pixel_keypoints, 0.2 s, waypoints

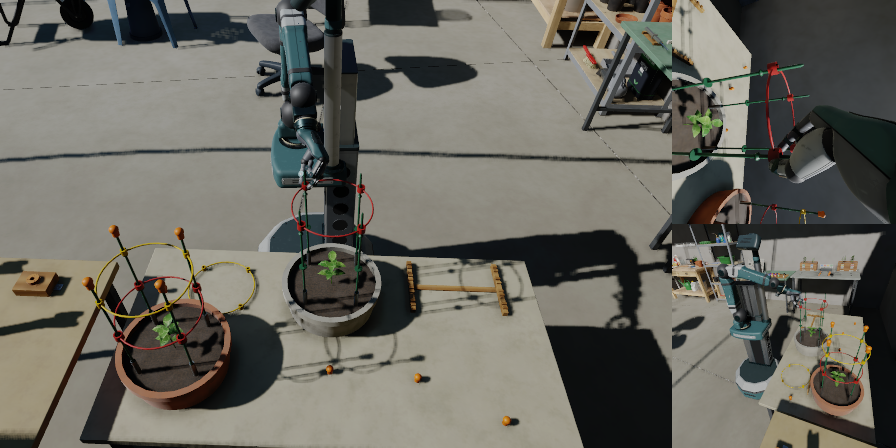R -80 -112 1292, -37 91 21, 68 42 -61, 7, tips 15 32 124, 15 63 125, 7 45 63. Base. Camera 1911, 2 -70 -71

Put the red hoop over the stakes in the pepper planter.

R486385512469444510473448514t503511497i502488496m500500500 B500500500
